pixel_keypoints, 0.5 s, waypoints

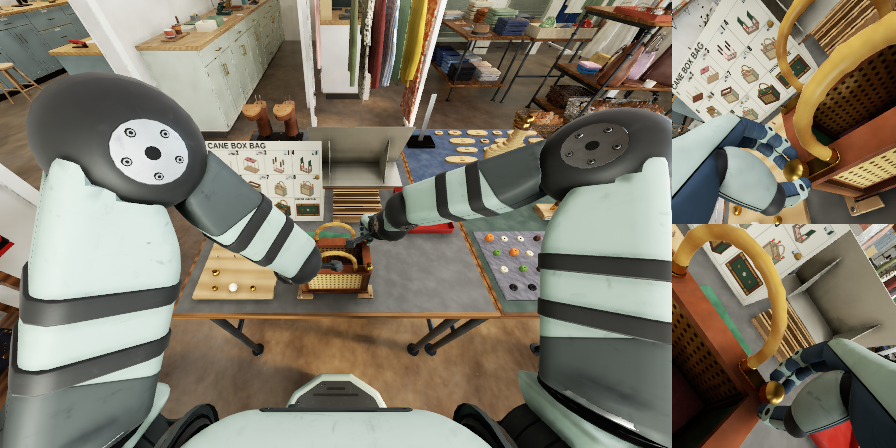R 89 42 654, 1 64 76, -14 -76 64, 20, tips 12 24 104, 20 58 105, 4 56 104, -9 35 48. L -94 112 597, 0 64 77, 31 73 -61, 20, tips 14 -24 103, 19 -56 104, 5 -56 105, -8 -36 47. Base. Head 0 50. Camera 680, 0 -64 -77

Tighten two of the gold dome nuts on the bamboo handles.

R535478501533524511527516492t502513496i499492497m501496499r500499505 L458522500469566510460556491t499492499i500504500m500506499r500502506 B500500500 E501500
